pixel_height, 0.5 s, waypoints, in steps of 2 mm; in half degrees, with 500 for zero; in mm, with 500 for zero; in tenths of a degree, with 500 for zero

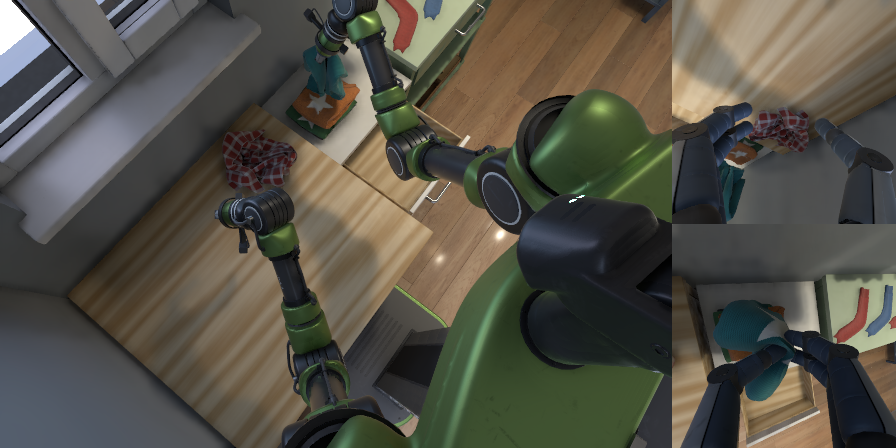R 11 918 758, -3 87 48, 62 -36 69, 0, tips 0 -6 140, 12 8 145, -12 10 145. L -184 955 304, -4 96 27, -100 -3 -2, 69, tips 0 44 146, 12 -43 146, -12 -42 147. Base. Camera 1918, 3 96 28, 100 -3 0

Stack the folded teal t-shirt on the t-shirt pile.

R340036483488506475500t500515493i500485493m500483492 L245202481500513500501t500500500i500500500m500500500 B500500500
